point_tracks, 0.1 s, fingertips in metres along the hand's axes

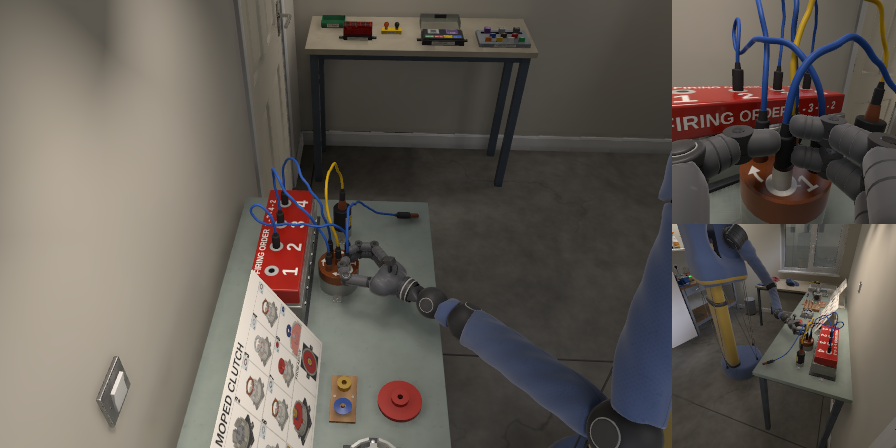R 26 84 1512, -78 -40 47, 62 -55 57, 6, tips 0 -14 158, 15 13 161, -15 16 162. Base. Camera 1193, -1 -75 -66
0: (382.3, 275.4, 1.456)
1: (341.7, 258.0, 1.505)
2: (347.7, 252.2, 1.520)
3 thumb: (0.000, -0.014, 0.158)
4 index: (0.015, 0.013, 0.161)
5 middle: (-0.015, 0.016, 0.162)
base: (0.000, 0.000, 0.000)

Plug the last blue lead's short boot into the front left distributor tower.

0: (382.1, 279.5, 1.466)
1: (342.5, 261.6, 1.517)
2: (347.1, 257.2, 1.528)
3 thumb: (0.000, 0.007, 0.144)
4 index: (0.015, -0.007, 0.148)
5 middle: (-0.015, -0.006, 0.148)
